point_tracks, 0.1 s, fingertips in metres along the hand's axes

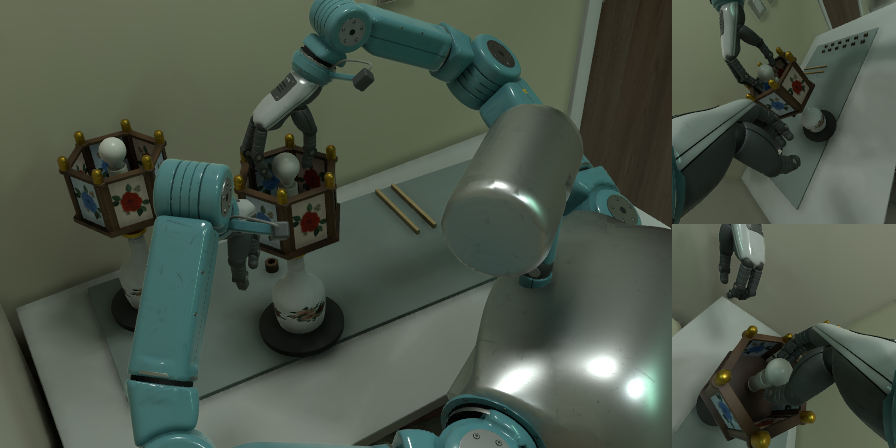R -74 -89 1086, 7 80 60, -94 25 -22, 47, tips 15 16 125, 24 78 125, 6 78 126. L -119 60 950, 5 79 60, -2 61 -80, 24, tips 15 -27 124, 24 -66 125, 6 -66 125. Base. Camera 927, -5 -80 -60
0: (275.2, 90.2, 1.014)
1: (306.5, 158.1, 1.093)
2: (263.0, 168.5, 1.079)
3 thumb: (0.015, 0.016, 0.125)
4 index: (0.024, 0.078, 0.125)
5 middle: (0.006, 0.078, 0.126)
10: (231.1, 193.4, 0.877)
11: (241.3, 280.4, 0.932)
12: (245.4, 258.3, 0.967)
13 thumb: (0.015, -0.027, 0.124)
14 index: (0.024, -0.066, 0.125)
15 middle: (0.006, -0.066, 0.125)
base: (0.000, 0.000, 0.000)

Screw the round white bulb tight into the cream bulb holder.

0: (274.8, 90.6, 1.013)
1: (301.1, 153.6, 1.104)
2: (267.2, 173.2, 1.068)
5 middle: (0.006, 0.079, 0.125)
10: (231.2, 193.4, 0.877)
11: (241.4, 280.4, 0.932)
12: (245.5, 258.2, 0.967)
15 middle: (0.006, -0.067, 0.125)
